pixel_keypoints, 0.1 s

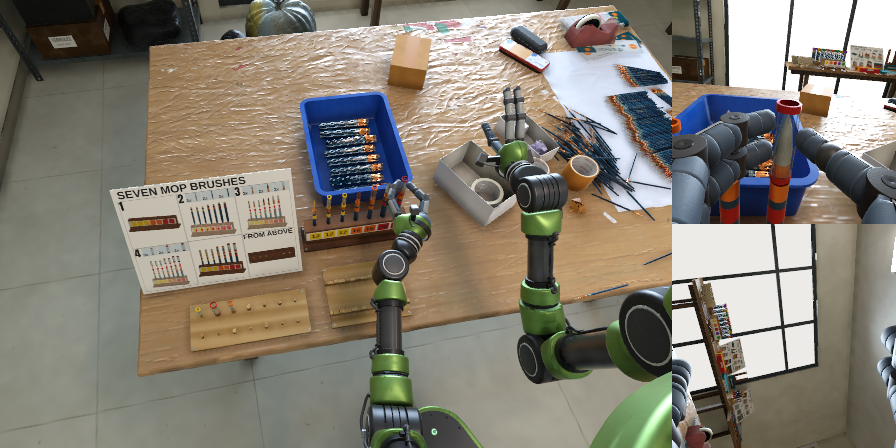R 369 -254 1050, -16 -95 27, 8 -28 -96, 126, tips 0 -75 146, 12 74 147, -12 74 147. L 171 -91 1164, -10 -85 51, 100 -7 7, 13, tips 0 16 145, 12 -14 147, -12 -14 146. Base. Camera 1912, 3 -52 -85

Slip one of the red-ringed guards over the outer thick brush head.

R674404500648355500674306500t500500500i500500500m500500500 L575506502570445501563445502t500495499i500505499m500503499 B500500500
